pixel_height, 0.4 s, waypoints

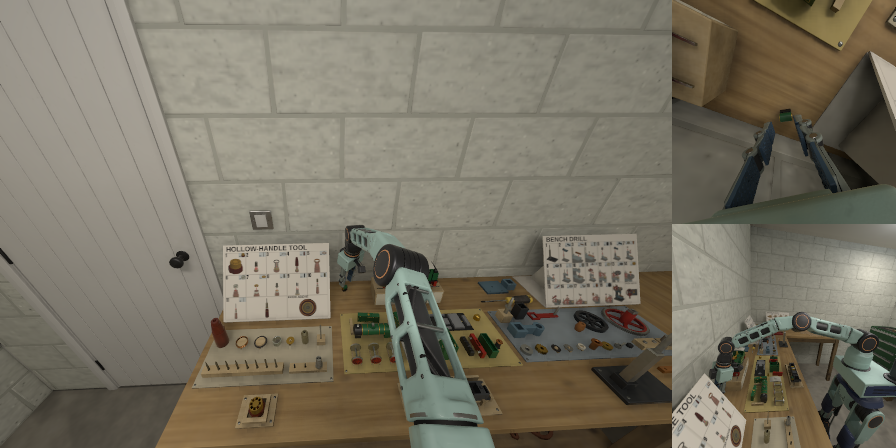R 46 698 761, -9 98 20, -74 7 -67, 36. Base. Camera 759, 0 48 88, 100 0 0

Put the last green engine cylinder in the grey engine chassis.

R345285028499513503500
